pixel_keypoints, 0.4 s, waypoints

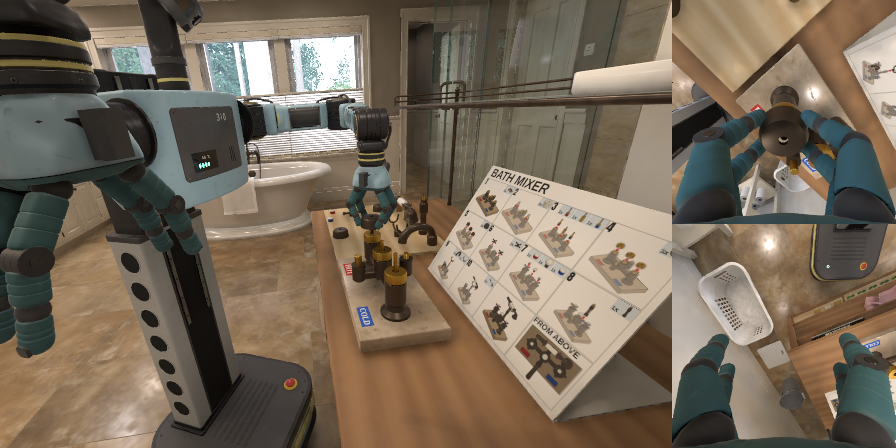R -179 40 243, 7 93 36, 29 -36 89, 112, tips 19 -66 131, 19 66 131, -19 66 131, -19 -66 131. L 88 -11 730, 5 93 36, 84 15 -52, 34, tips 19 25 131, 19 -26 131, -19 -26 131, -19 25 131. Base. Camera 416, -7 -93 -36

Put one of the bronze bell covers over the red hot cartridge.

R220339500179654499341523500 L534443520543515525528512514t500489497i500520494m500520494r500481494 B500500500
